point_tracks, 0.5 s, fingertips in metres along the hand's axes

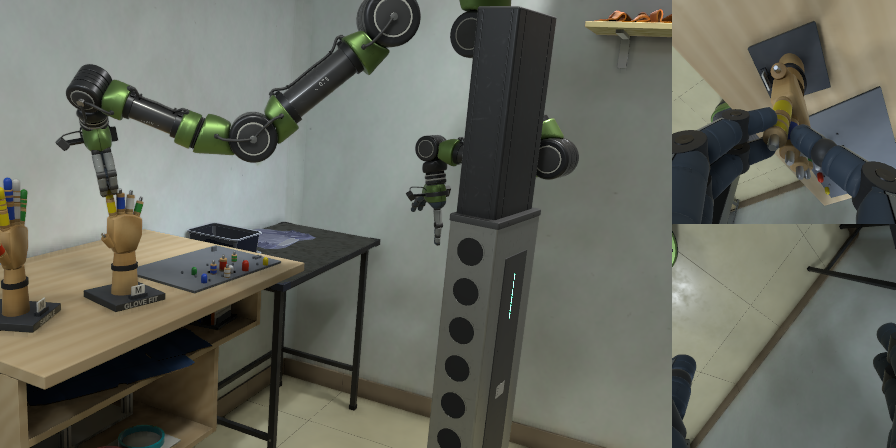R 270 -2 1990, -10 73 67, -31 -66 68, 126, tips 0 -75 146, 12 74 147, -12 74 147. L -509 -80 1499, 10 95 29, -42 -22 88, 9, tips 0 13 144, 12 -14 145, -12 -12 145. Base. Camera 552, 7 -97 -22
0: (434.2, 191.2, 1.909)
1: (436.3, 239.0, 1.941)
2: (416.3, 206.2, 2.040)
3 thumb: (0.000, -0.075, 0.146)
4 index: (0.012, 0.074, 0.147)
5 middle: (-0.012, 0.074, 0.147)
10: (95.7, 134.0, 1.464)
11: (106.0, 186.1, 1.512)
12: (107.5, 188.4, 1.486)
13 thumb: (0.000, 0.013, 0.144)
14 index: (0.012, -0.014, 0.145)
15 middle: (-0.012, -0.012, 0.145)
base: (0.000, 0.000, 0.000)

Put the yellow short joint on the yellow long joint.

0: (434.2, 191.2, 1.909)
1: (436.4, 239.0, 1.940)
2: (416.4, 206.2, 2.040)
10: (126.1, 124.2, 1.517)
11: (132.7, 173.8, 1.581)
12: (136.4, 178.8, 1.518)
13 thumb: (0.000, 0.029, 0.145)
14 index: (0.012, -0.037, 0.146)
15 middle: (-0.012, -0.037, 0.146)
